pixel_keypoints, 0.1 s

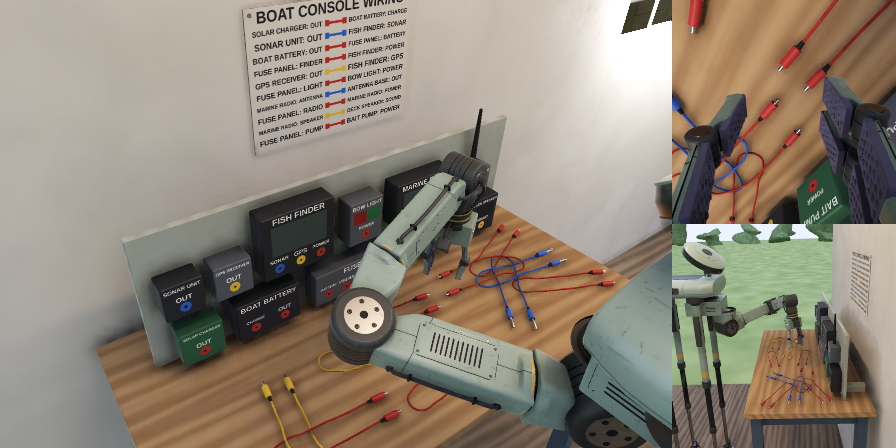R 233 92 1133, 0 75 66, -91 -27 31, 55. Base. Camera 853, 1 -83 -56

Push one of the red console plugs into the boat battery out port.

R598505523602570524586556523 B500500500
